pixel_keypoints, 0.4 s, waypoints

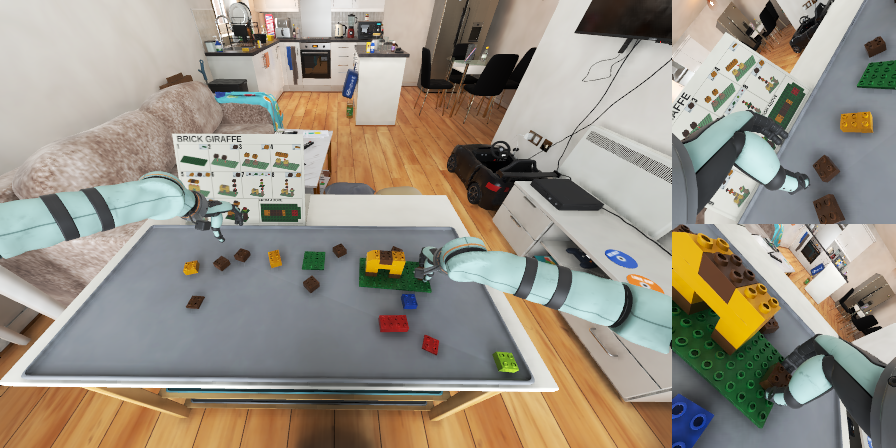R 239 132 621, -1 74 67, 7 -67 74, 29, tips 12 19 105, 13 61 105, 3 60 105. L -283 16 609, 0 73 68, -36 64 -68, 55, tips 12 -5 104, 18 -73 106, 3 -74 105. Base. Head 0 31. Camera 551, 0 -73 -68

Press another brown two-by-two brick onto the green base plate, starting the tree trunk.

R600522487590582479584554497t501489499i501509500m500510500 L378453498385522498404494498t500500500i499500500m500500500 B500500500
